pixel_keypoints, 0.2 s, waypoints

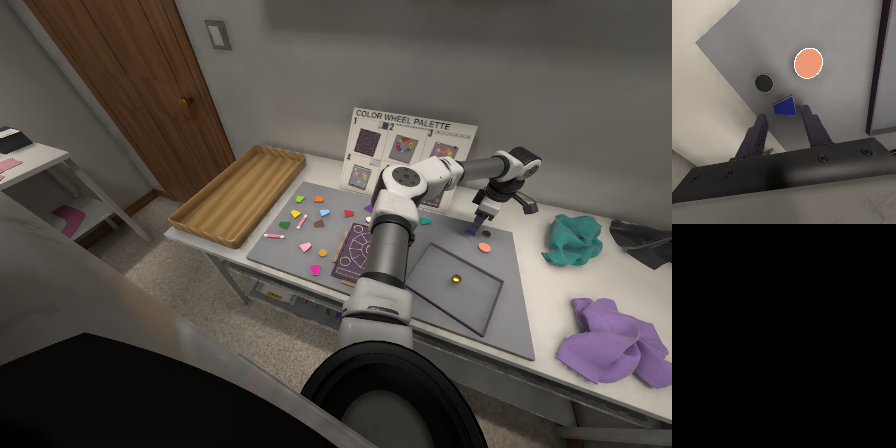R 452 -1 722, 0 66 75, -63 58 -51, 47. Base. Camera 1360, 0 -66 -75

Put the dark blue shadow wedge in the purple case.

R656460511640492509634510510
